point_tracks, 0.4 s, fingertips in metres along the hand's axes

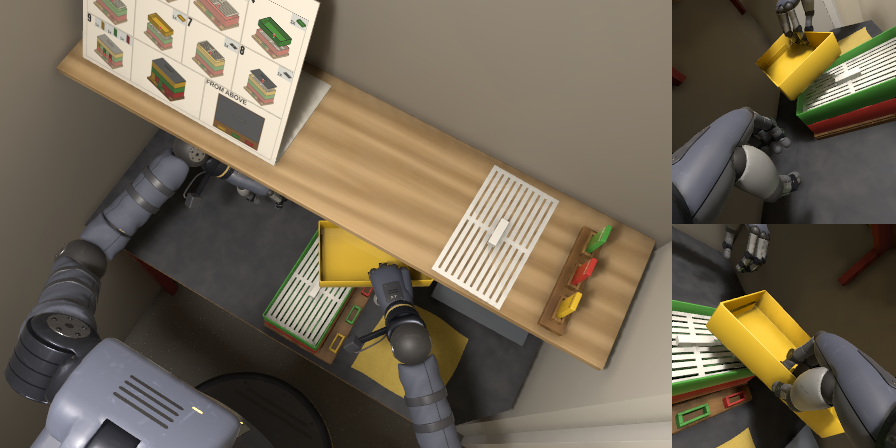R 90 126 1260, -2 7 100, -22 -97 7, 0, tips 17 42 124, 23 55 126, 3 52 124, -12 49 122, -28 51 109. L -151 -50 1328, 15 37 92, -97 -11 20, 34, tips 15 -22 125, 21 -71 125, 4 -71 125, -12 -72 121, -27 -73 110. Base. Camera 2115, 3 -35 -94
0: (383.8, 285.1, 1.141)
1: (379.2, 288.1, 1.260)
2: (377.0, 278.7, 1.261)
3 thumb: (0.017, 0.042, 0.124)
4 index: (0.023, 0.055, 0.126)
5 middle: (0.003, 0.052, 0.124)
6 ring: (-0.012, 0.049, 0.122)
7 little: (-0.028, 0.051, 0.109)
10: (251.3, 176.0, 1.218)
11: (254.7, 198.9, 1.334)
12: (277.9, 201.4, 1.323)
13 thumb: (0.015, -0.022, 0.125)
14 index: (0.021, -0.071, 0.125)
15 middle: (0.004, -0.071, 0.125)
16 ring: (-0.012, -0.072, 0.121)
17 little: (-0.027, -0.073, 0.110)
base: (0.000, 0.000, 0.000)

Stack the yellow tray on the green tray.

0: (384.7, 291.8, 1.134)
1: (377.2, 294.1, 1.253)
2: (373.0, 285.3, 1.253)
3 thumb: (0.013, 0.067, 0.112)
4 index: (0.019, 0.034, 0.116)
5 middle: (0.004, 0.044, 0.121)
6 ring: (-0.012, 0.045, 0.119)
10: (251.3, 175.9, 1.218)
11: (254.6, 198.8, 1.334)
12: (277.9, 201.3, 1.323)
17 little: (-0.027, -0.074, 0.110)
